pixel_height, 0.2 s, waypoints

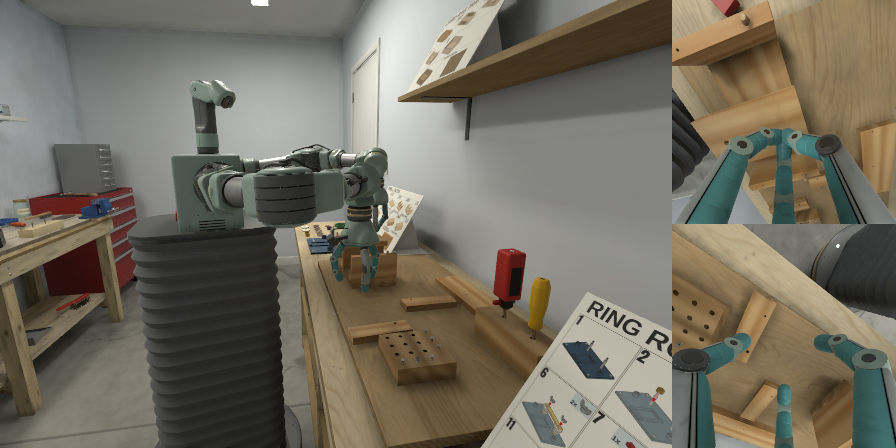R 53 312 756, -1 100 0, -23 0 97, 80, tips 0 -50 147, 40 23 147, -40 23 147. L 140 279 1135, 2 100 0, 93 -1 38, 0, tips 0 4 145, 3 -5 145, -6 -3 145. Base. Camera 462, 0 22 97, 100 1 0

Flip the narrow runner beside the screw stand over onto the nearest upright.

R365302099500497499484t500504500i499500500m501500500 L374228183500500500549t500471478i465522463m533518466 B500500500
